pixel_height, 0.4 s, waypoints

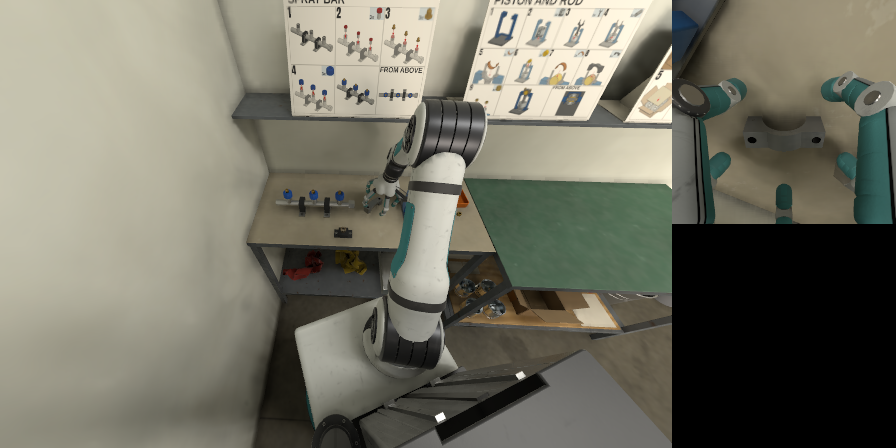R 186 707 665, -11 98 13, -97 -14 21, 111, tips 0 -64 147, 61 -20 147, 37 52 147, -37 51 147, -61 -20 147. Base. Camera 771, 0 80 61, 100 0 0

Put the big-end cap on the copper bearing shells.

R375205025500500500501t500500500i500500500m500500500r500500500l500500500 B500500500
